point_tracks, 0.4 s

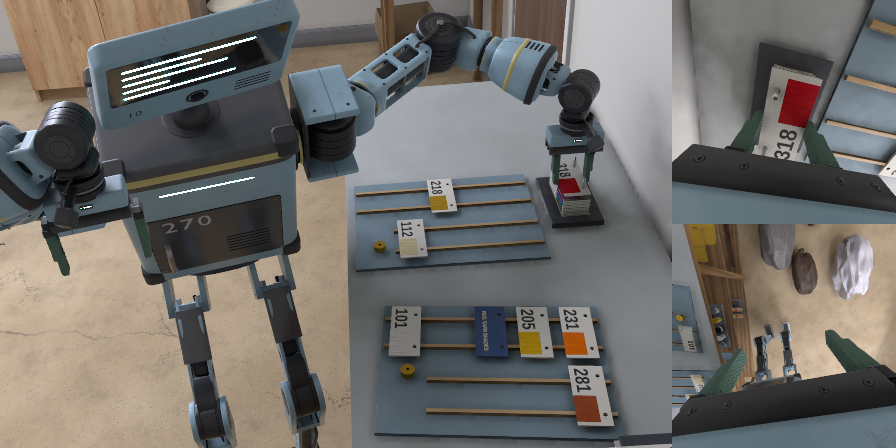R -341 48 1206, 9 80 59, -97 21 -14, 110. L 510 -103 1770, 9 80 60, -100 7 5, 55. Base. Camera 1088, -9 -80 -59
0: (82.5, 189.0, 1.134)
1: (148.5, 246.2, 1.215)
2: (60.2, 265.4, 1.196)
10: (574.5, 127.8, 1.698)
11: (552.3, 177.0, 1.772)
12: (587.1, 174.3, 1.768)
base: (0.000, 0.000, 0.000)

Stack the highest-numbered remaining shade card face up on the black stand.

0: (82.5, 189.0, 1.134)
1: (148.5, 246.1, 1.215)
2: (60.1, 265.4, 1.196)
10: (574.3, 130.2, 1.701)
11: (549.6, 179.4, 1.775)
12: (589.4, 176.3, 1.771)
